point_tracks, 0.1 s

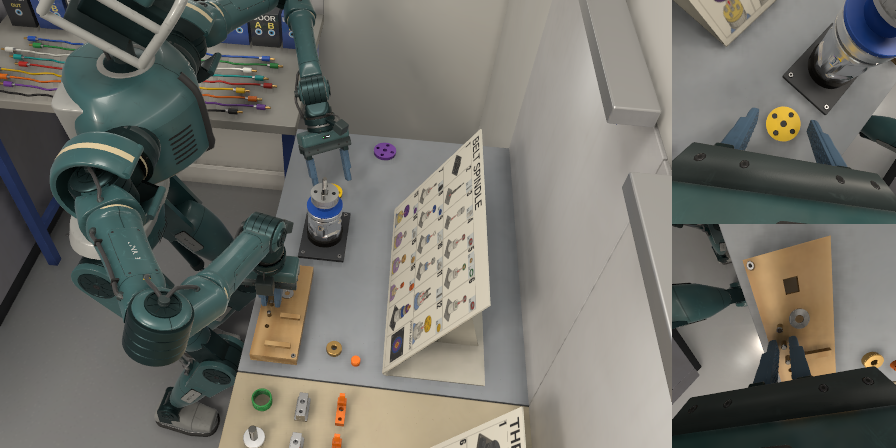R -128 150 1274, -2 65 76, 99 10 -6, 15. L -10 -103 1483, 19 92 36, -92 29 -26, 68. Base. Camera 1103, 1 -65 -76
0: (266.7, 261.9, 1.183)
1: (261.5, 297.5, 1.275)
2: (279.1, 299.5, 1.273)
10: (320.7, 128.3, 1.440)
11: (313.0, 183.8, 1.472)
12: (348.3, 173.5, 1.495)
base: (0.000, 0.000, 0.000)

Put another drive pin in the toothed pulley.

0: (266.9, 262.6, 1.184)
1: (261.8, 298.1, 1.276)
2: (279.4, 300.1, 1.274)
